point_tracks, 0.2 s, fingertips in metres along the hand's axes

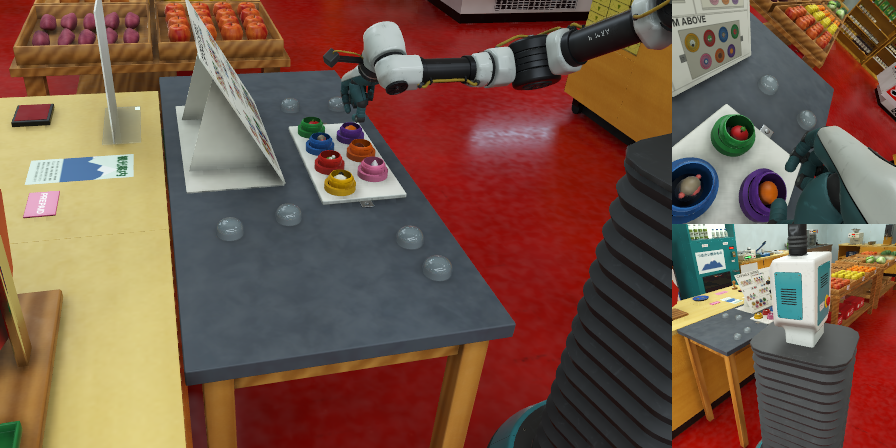R 35 -235 1432, -6 84 54, -32 -53 79, 18, tips 17 24 108, 17 71 110, 6 43 75, -10 40 66, -21 39 59. Base. Camera 1463, 5 -84 -55
0: (354.9, 64.0, 1.367)
1: (353.9, 120.2, 1.417)
2: (348.1, 113.4, 1.447)
3 thumb: (0.017, 0.024, 0.108)
4 index: (0.017, 0.071, 0.110)
5 middle: (0.006, 0.043, 0.075)
6 ring: (-0.010, 0.040, 0.066)
7 little: (-0.021, 0.039, 0.059)
base: (0.000, 0.000, 0.000)

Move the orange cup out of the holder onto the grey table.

0: (354.9, 64.0, 1.367)
1: (356.9, 123.9, 1.402)
2: (345.3, 109.9, 1.462)
3 thumb: (0.017, 0.000, 0.124)
4 index: (0.019, 0.097, 0.125)
5 middle: (0.005, 0.069, 0.117)
7 little: (-0.021, 0.039, 0.058)
